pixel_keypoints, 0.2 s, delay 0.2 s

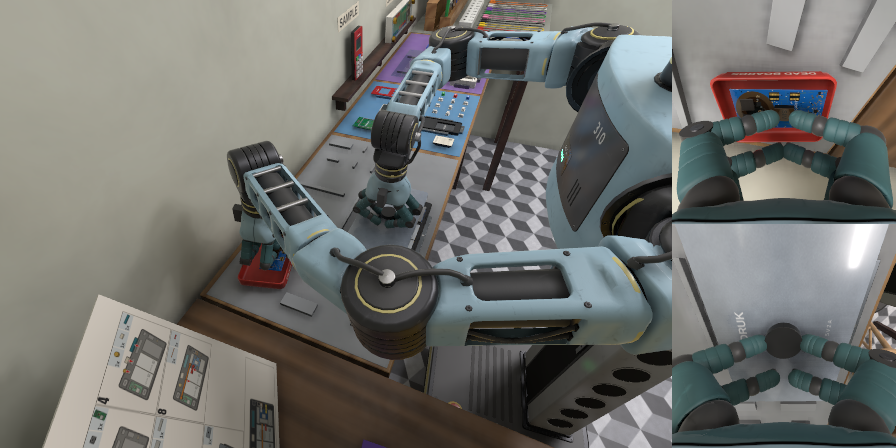R 105 0 758, 2 71 70, 91 27 -31, 26, tips 19 -21 108, 19 21 108, -19 12 104, -19 -12 104. L -139 60 702, -7 67 74, -17 72 -67, 8, tips 19 12 109, 19 -12 109, -19 -6 107, -19 6 107. Base. Camera 586, -5 -68 -73

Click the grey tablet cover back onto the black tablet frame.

R558442506547505502561510508t500502499i500495497m500504503r500496503 L422477519425544520429533513t500495497i500506496m500504497r500496497 B500500500
